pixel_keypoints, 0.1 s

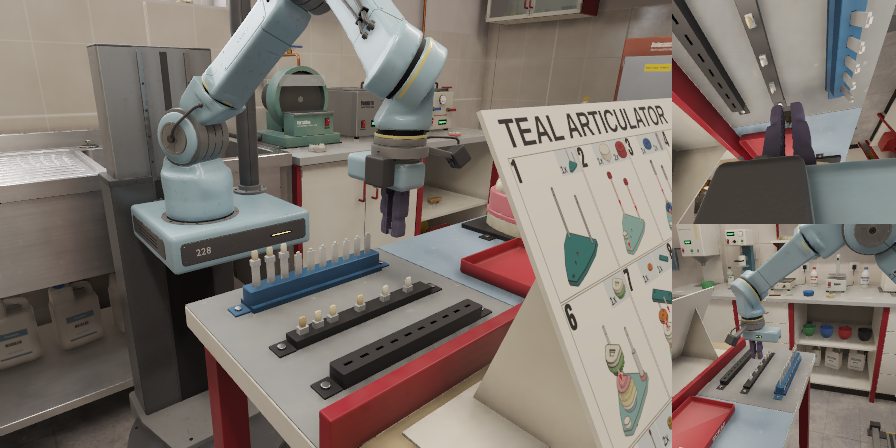R 77 3 575, -1 95 32, -61 -26 75, 7. Base. Camera 283, 1 -95 -32

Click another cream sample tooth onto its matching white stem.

R531358500533501504523494495
